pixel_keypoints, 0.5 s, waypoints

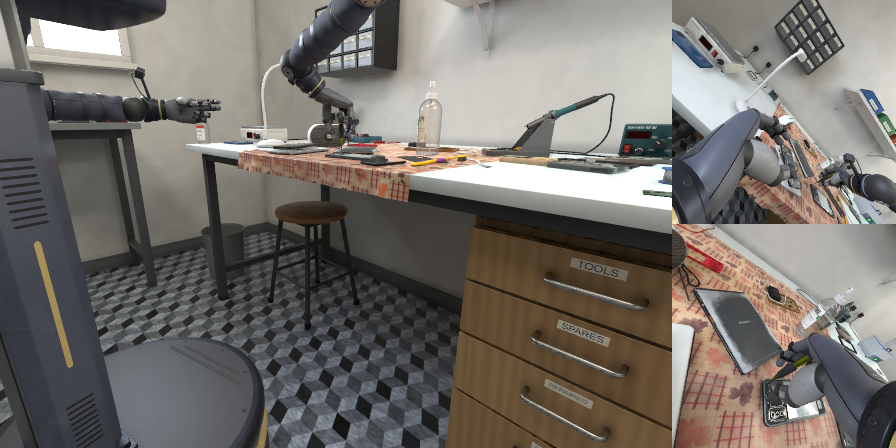R 14 -254 972, 15 93 35, 92 -26 29, 23, tips 15 29 124, 24 66 126, 6 66 125, -10 41 62, -22 40 57. L -383 -367 1048, 97 7 -23, -24 28 -93, 35, tips 15 -22 124, 24 -72 125, 6 -72 125, -10 -40 66, -22 -39 59. Base. Camera 856, 0 -96 -29

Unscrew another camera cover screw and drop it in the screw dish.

R497305513497371511510368496t500500500i500500499m500500501r500500503l501500502 L342322501371321505381322497t500500500i500500500m500500500r500500500l500500499 B500500500
